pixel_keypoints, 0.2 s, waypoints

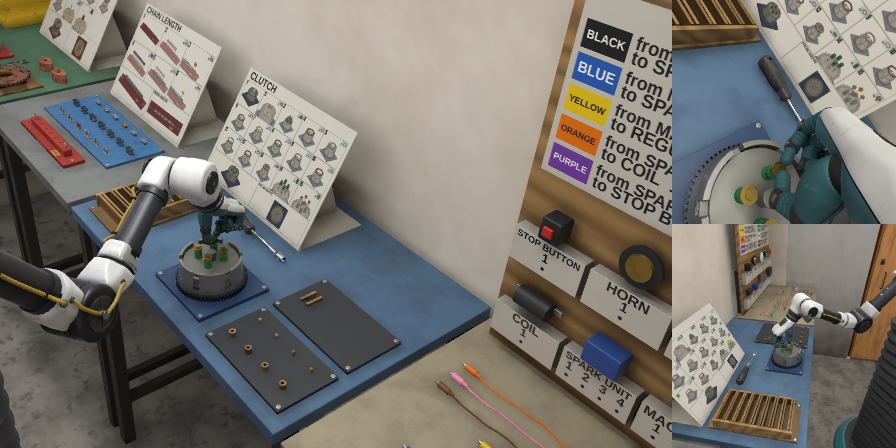R -251 35 1505, -10 86 51, 37 -44 82, 0, tips 17 35 106, 19 56 108, 6 44 70, -10 40 62, -21 39 56. Base. Camera 1852, 7 -82 -57

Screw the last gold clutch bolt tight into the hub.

R381450498376526502382523497t501506498i501493497m500500497r500501498l500501498 B500500500
